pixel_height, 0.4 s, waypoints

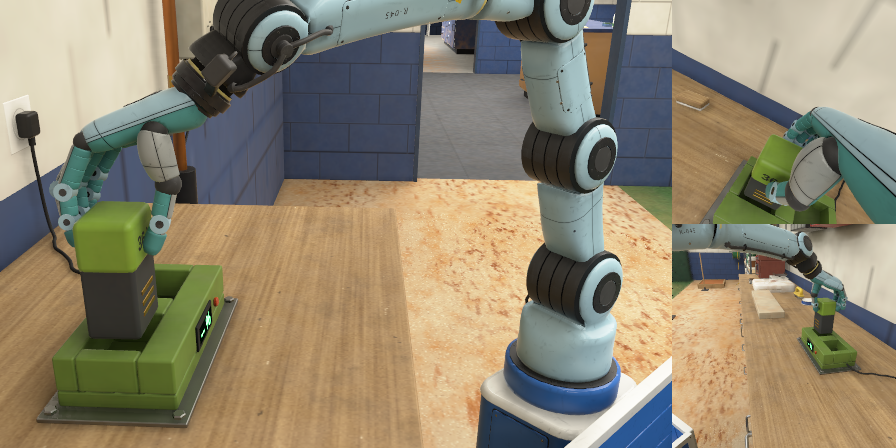R -227 250 639, -13 97 -21, -99 -13 1, 54, tips 17 18 148, 25 90 149, 5 90 149, -15 90 145, -33 101 130. Camera 425, 0 35 94, 100 -1 0

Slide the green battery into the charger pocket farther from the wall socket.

R117259147499499500485t501542488i499478495m500488497r500494499l500500500
